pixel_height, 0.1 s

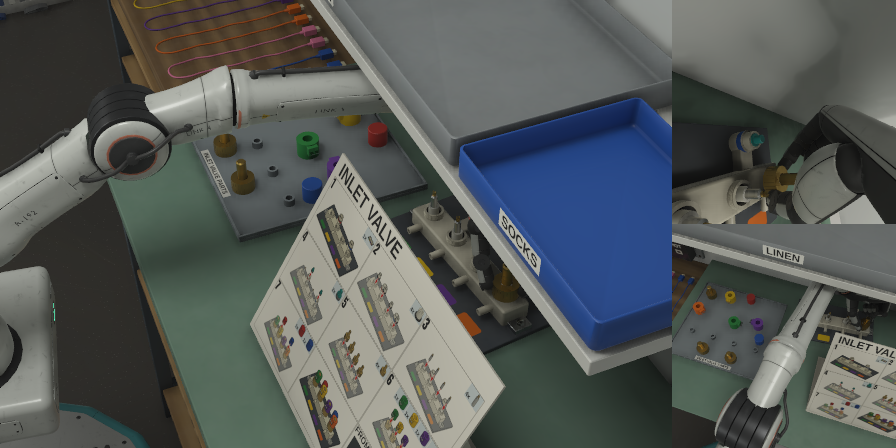R 210 1066 1041, -14 88 -46, 95 -2 -32, 16, tips 20 39 176, 22 90 178, 9 62 93, -14 59 83, -30 58 75. Base. Camera 1130, -2 68 74, 100 3 0

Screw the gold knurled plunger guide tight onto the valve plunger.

R507280064506516497485t504519495i503482495m500501497r499501498l500501498 B500500500
